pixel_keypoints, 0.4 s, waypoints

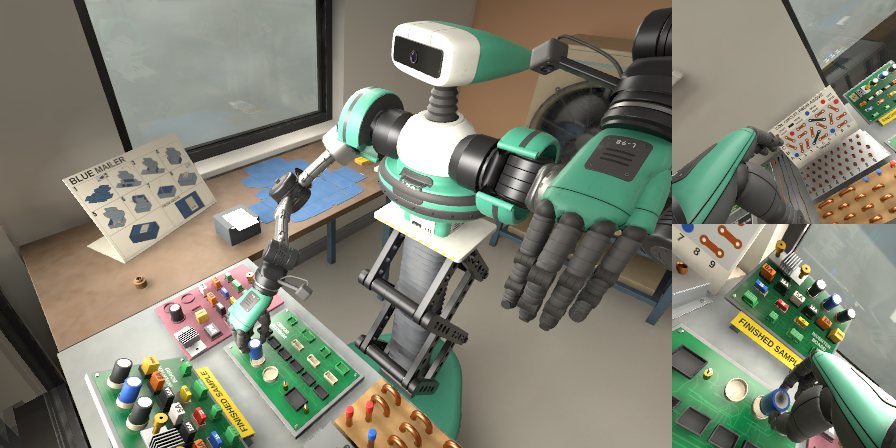R -187 273 858, -1 82 57, -72 39 -57, 15, tips 15 25 125, 15 65 126, 7 44 69, -10 41 61, -21 39 56. L 202 44 365, 0 82 57, 73 -39 56, 96, tips 15 12 123, 21 -106 124, 4 -106 125, -13 -107 122, -28 -104 102. Base. Camera 783, 0 -82 -57

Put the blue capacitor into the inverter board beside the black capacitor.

R412627505422677500415684510t500506499i501494499m500500501r500500501l501500500 L754395501 B500500500
